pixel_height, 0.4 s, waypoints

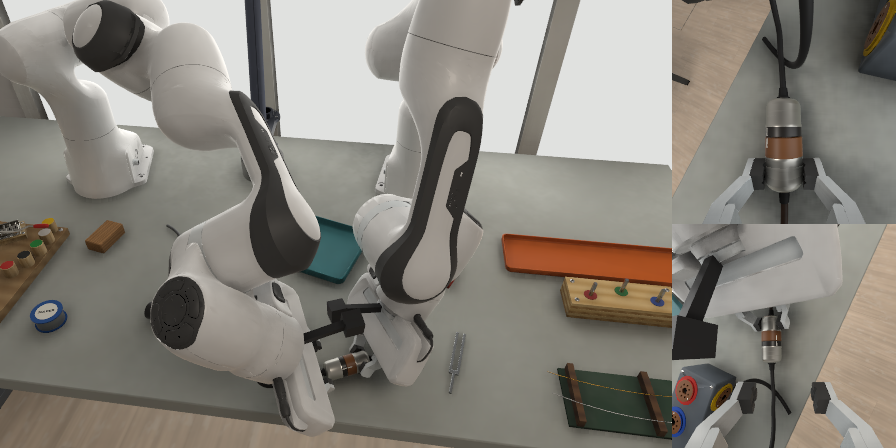R -25 636 445, 48 81 34, 29 22 -93, 48. L 41 709 508, -52 80 -32, -31 17 94, 31. Camera 731, 0 65 76, 100 0 0

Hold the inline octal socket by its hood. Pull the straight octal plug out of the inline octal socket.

R324362054500500500500 L361357022501500501470
